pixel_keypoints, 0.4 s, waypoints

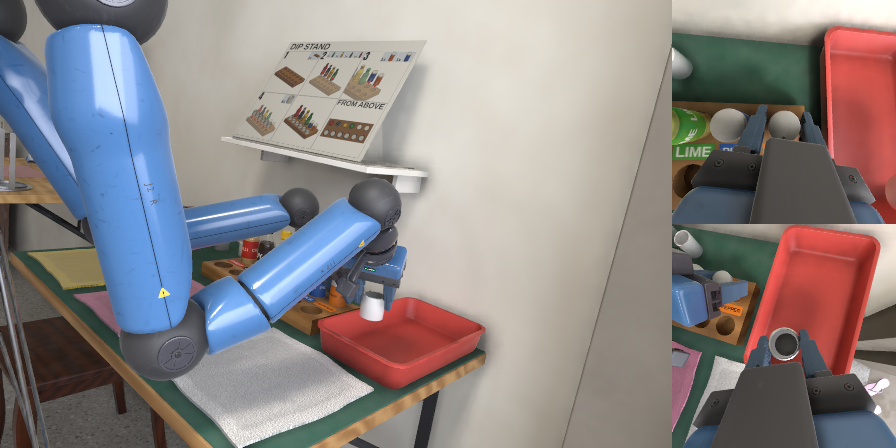R 67 127 833, 6 69 72, 94 20 -27, 42. L 11 140 1001, 36 76 54, 63 23 -74, 47. Base. Camera 384, 15 -97 -19

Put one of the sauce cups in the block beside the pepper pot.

R537540500521600499553612501 L470506473504579472482563478 B500500500
